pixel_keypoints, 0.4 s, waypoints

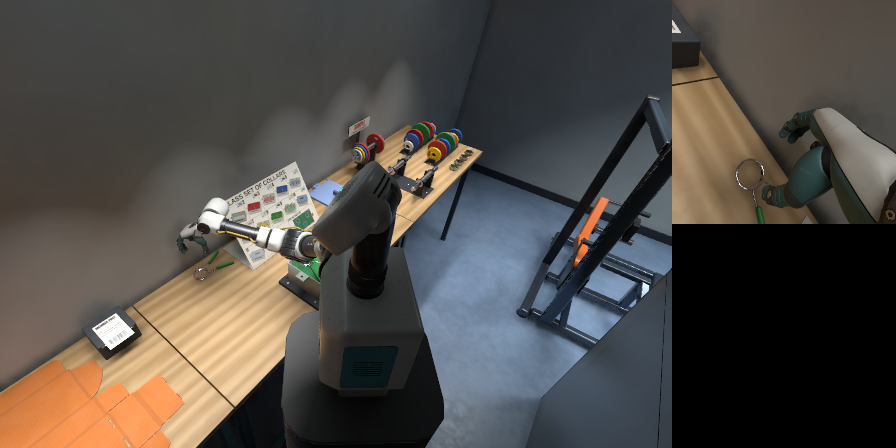R -525 101 1311, -7 79 61, -98 -17 10, 67, tips 15 6 124, 24 87 125, 6 88 125, -10 40 66, -21 39 59. Base. Camera 1099, 5 -75 -65

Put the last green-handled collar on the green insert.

R359533554376570551353564552t500500500i500501499m500500499r500500500l501500500 B500500500
